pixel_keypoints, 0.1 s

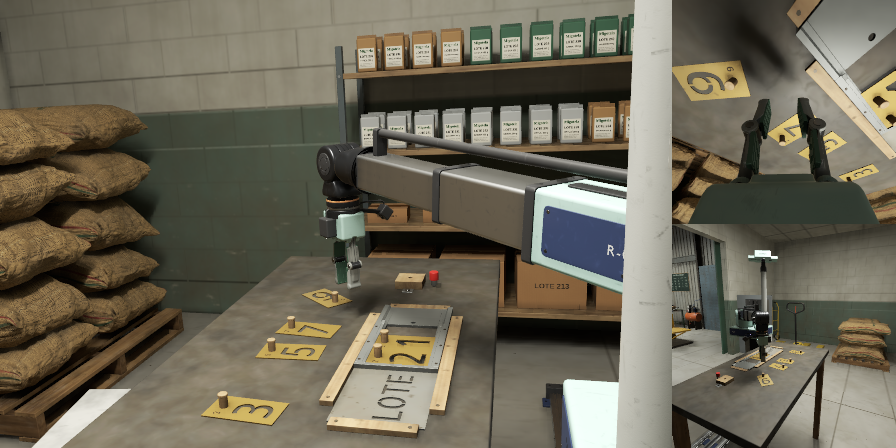R 23 106 1229, 6 98 21, 50 15 -85, 34. Camera 447, -6 -97 -22

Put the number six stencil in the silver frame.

R499485532504566534502577530
